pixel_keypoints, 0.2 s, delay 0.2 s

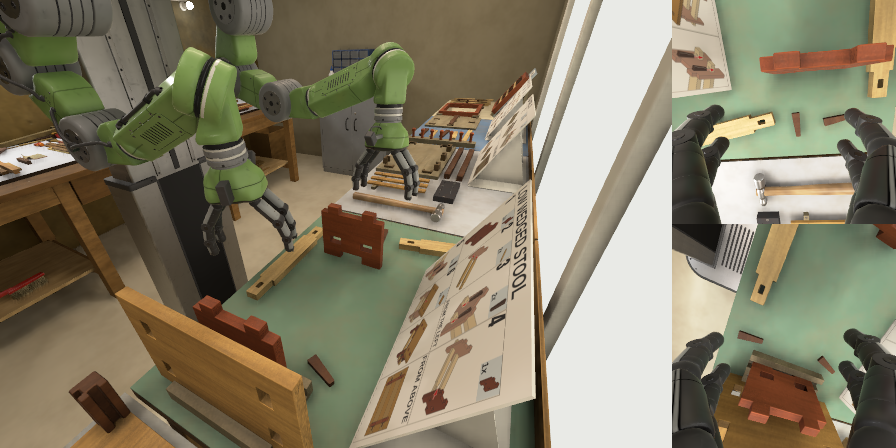R -147 29 535, 9 82 56, 99 -5 -9, 118, tips 18 -67 147, 18 67 147, -18 67 147, -18 -67 147. L 115 -86 712, 1 92 40, -81 -22 54, 118, tips 18 67 147, 18 -67 147, -18 -67 147, -18 67 147. Base. Camera 485, -4 -85 -52

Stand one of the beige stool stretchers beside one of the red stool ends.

R398432500387524498447520502t500512500i500482500m500482500r500518500 L555382516536450520571466519t500488500i500518500m500518500r500482500
